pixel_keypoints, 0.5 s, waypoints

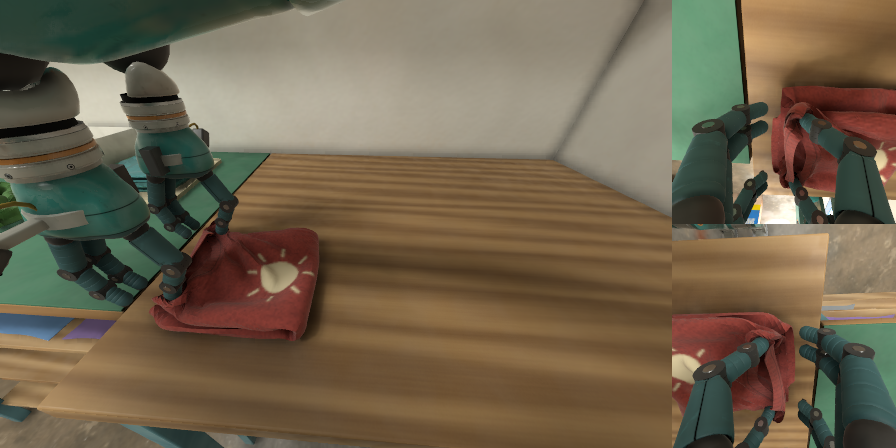R -218 75 262, 0 81 59, -100 -3 4, 34, tips 0 -26 146, 12 25 147, -12 25 146. L -209 3 356, 0 82 58, 100 3 -4, 35, tips 0 26 145, 12 -25 147, -12 -26 146. Base. Head 6 36. Camera 255, 0 -81 -58

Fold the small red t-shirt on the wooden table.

R244455497337592498289589498t500500500i500500500m500501500 L334386497381501498351499497t500500500i500500500m500501500
